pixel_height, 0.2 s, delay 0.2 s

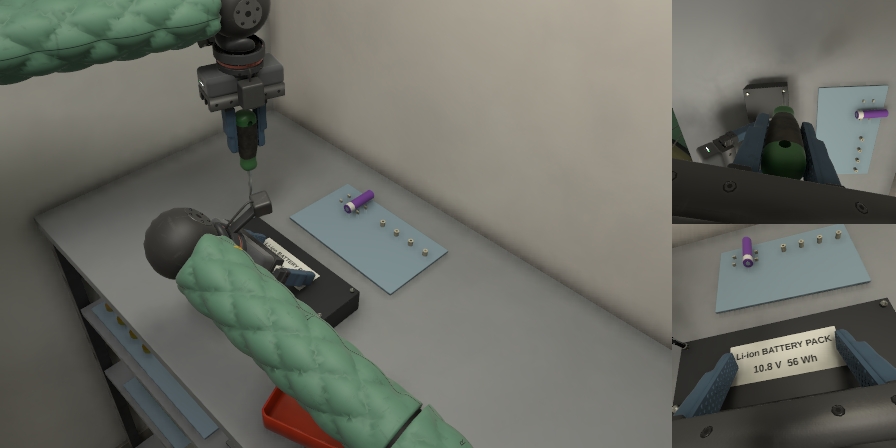R -60 642 633, 53 65 54, 72 0 -70, 100. L -117 504 746, 0 100 0, 88 0 47, 32. Base. Camera 698, 2 67 74, 100 -4 0

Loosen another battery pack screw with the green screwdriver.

R280260052500500501500 L244142191500393500469 B500500500
